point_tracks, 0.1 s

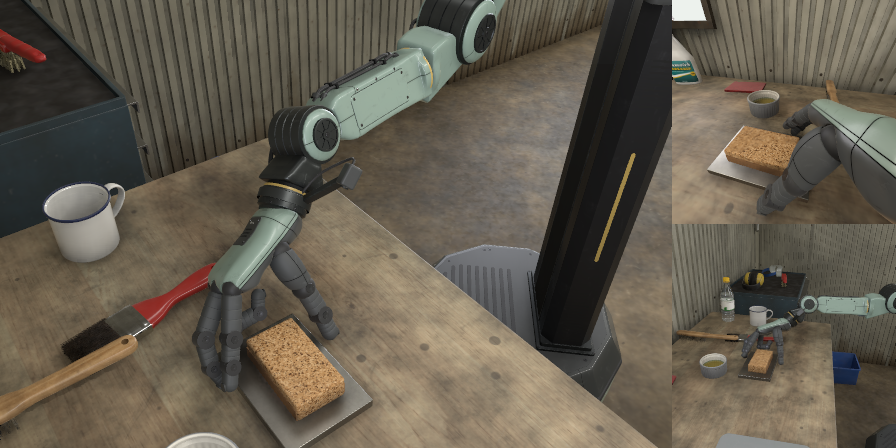R -67 147 744, 28 95 14, -83 31 -47, 115, tips 20 -13 147, 31 125 149, 8 125 150, -13 48 80. Camera 610, 0 -77 -64
0: (246.4, 252.1, 0.727)
1: (325.6, 327.2, 0.776)
2: (224.2, 374.2, 0.712)
3: (0.020, -0.013, 0.147)
4: (0.031, 0.125, 0.149)
5: (0.008, 0.125, 0.150)
6: (-0.013, 0.048, 0.080)

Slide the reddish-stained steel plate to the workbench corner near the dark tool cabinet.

0: (245.9, 254.9, 0.730)
1: (324.7, 329.7, 0.778)
2: (223.7, 376.5, 0.715)
3: (0.020, -0.013, 0.148)
5: (0.008, 0.126, 0.150)
